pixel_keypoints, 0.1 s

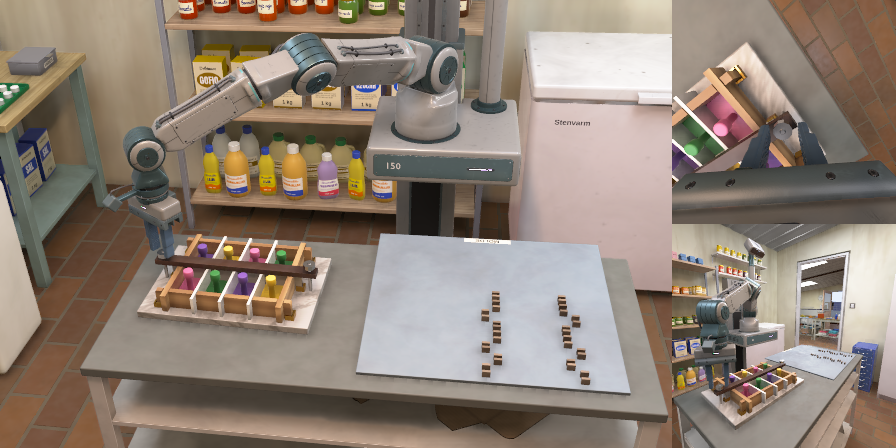R -353 47 1657, 3 84 54, -76 -33 56, 34. Base. Camera 1009, -3 -84 -54

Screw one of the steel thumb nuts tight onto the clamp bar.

R318457500339535506315532494
